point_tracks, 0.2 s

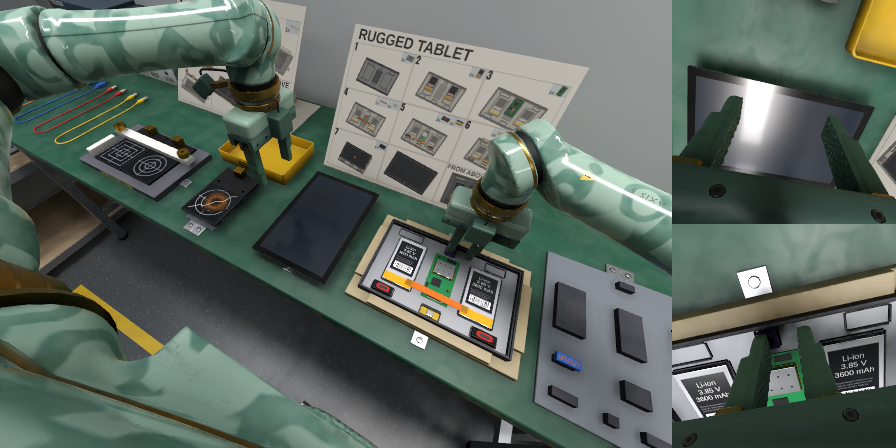R 231 46 500, 0 61 80, 88 38 -29, 23. L -113 -106 494, 0 61 80, 48 -70 53, 66. Base. Camera 1264, 0 -60 -80
0: (490.7, 205.3, 0.404)
1: (449.0, 243.5, 0.506)
2: (472.6, 253.1, 0.493)
10: (257.8, 100.7, 0.398)
11: (286.4, 151.2, 0.517)
12: (258.0, 179.0, 0.471)
base: (0.000, 0.000, 0.000)

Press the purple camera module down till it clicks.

0: (489.8, 208.8, 0.410)
1: (448.9, 245.9, 0.511)
2: (472.2, 255.5, 0.499)
10: (257.6, 100.7, 0.398)
11: (286.3, 151.2, 0.517)
12: (257.9, 179.0, 0.471)
